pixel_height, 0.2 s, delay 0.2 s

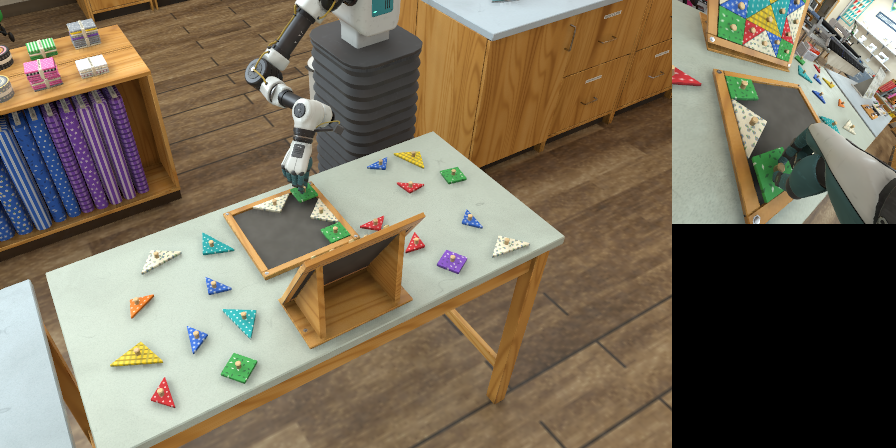R -124 1133 1397, 0 100 0, -33 0 -94, 1, tips 15 35 125, 16 59 126, 7 44 66, -10 41 59, -21 41 54. Base. Camera 1182, -2 68 74, 100 2 0

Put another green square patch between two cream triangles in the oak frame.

R303190035500500500499t501506498i501493498m500500500r500500500l500500500 B500500500
